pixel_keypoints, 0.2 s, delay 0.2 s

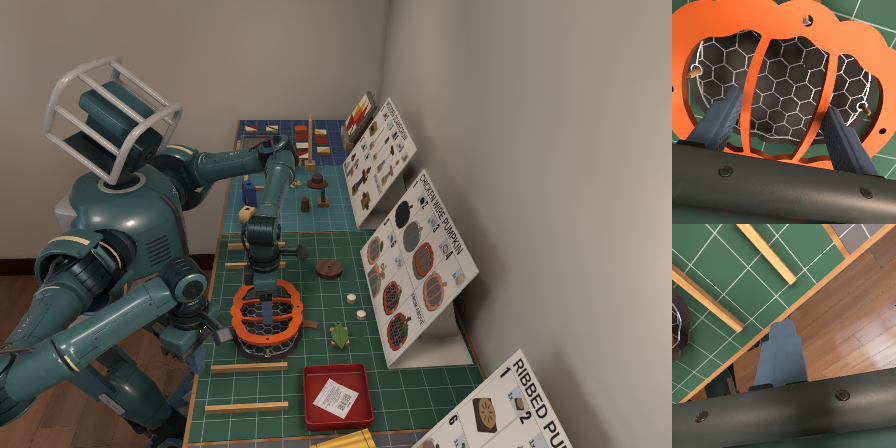R -259 265 950, -5 84 55, -41 48 -77, 0. L -156 187 1154, -3 83 56, 12 56 -82, 71. Base. Camera 863, 4 -83 -55

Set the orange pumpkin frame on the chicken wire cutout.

R354639500366702502357716498 L429561502431641505431605498
